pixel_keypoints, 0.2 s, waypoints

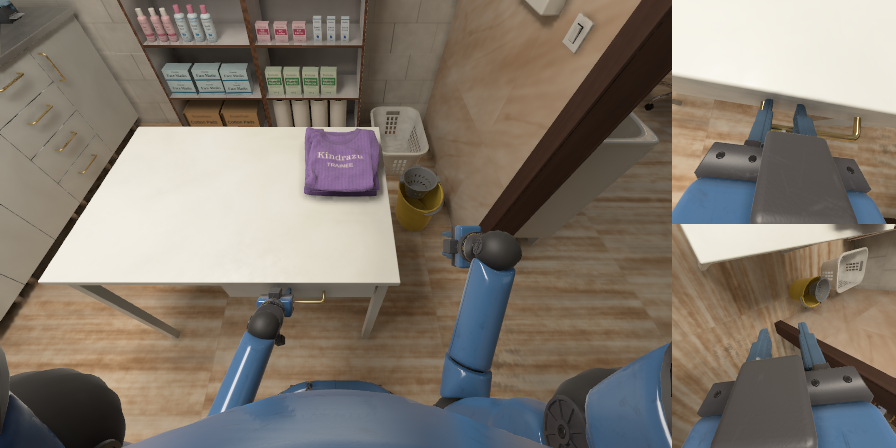R 299 53 747, 0 1 100, 0 -100 1, 40. L -169 218 890, 0 -12 99, 100 0 0, 32. Base. Head 0 55. Camera 1598, 0 -57 -82

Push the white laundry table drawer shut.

R633533501611545501611511501 L437623503 B500500500
